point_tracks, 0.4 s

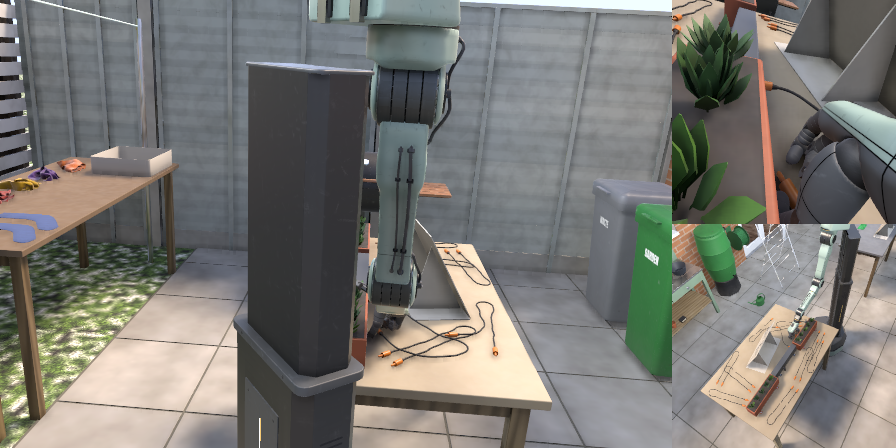R 127 327 1691, -32 85 43, 50 -23 84, 22, tips 23 27 129, 22 85 130, 8 53 89, -13 48 79. Base. Camera 803, 5 -95 -30
0: (390.9, 299.5, 1.640)
1: (373.6, 333.4, 1.673)
2: (379.7, 327.9, 1.708)
3: (0.023, 0.027, 0.129)
4: (0.022, 0.085, 0.130)
5: (0.008, 0.053, 0.089)
6: (-0.013, 0.048, 0.079)
base: (0.000, 0.000, 0.000)

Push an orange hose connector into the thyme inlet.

0: (391.6, 299.8, 1.640)
1: (374.3, 333.3, 1.677)
2: (381.2, 328.0, 1.711)
3: (0.022, 0.027, 0.129)
6: (-0.013, 0.049, 0.079)
